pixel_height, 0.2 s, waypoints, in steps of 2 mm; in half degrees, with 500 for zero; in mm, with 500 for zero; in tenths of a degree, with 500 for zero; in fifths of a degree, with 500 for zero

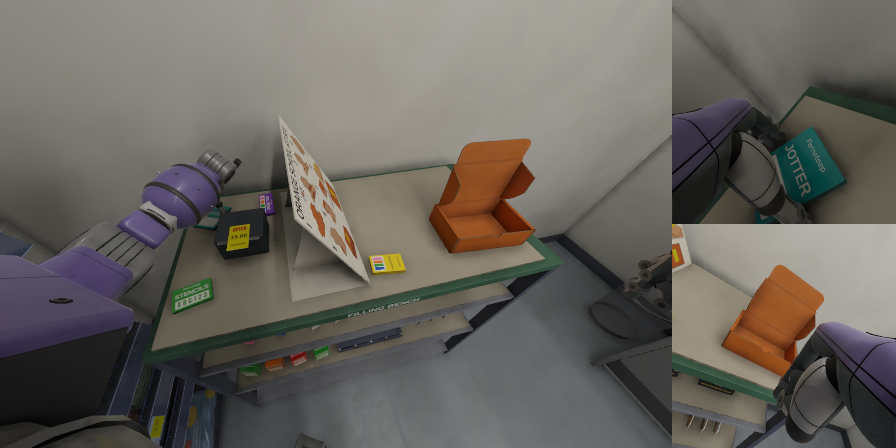R 436 304 152, 0 98 21, 0 -21 98, 0, tips 21 44 80, 17 48 125, 6 43 75, -10 40 66. L -395 489 512, -3 100 1, 98 3 -19, 90, tips 15 5 125, 21 -100 126, 4 -99 125, -12 -100 122. Base. Head 20 46. Camera 1391, 0 72 69, 100 0 0

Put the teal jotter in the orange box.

R636293544500499500501t500500500i500499500m500500500r500500500 L210214450500500500480t500495500i500506500m500507500r500506500 B500500500
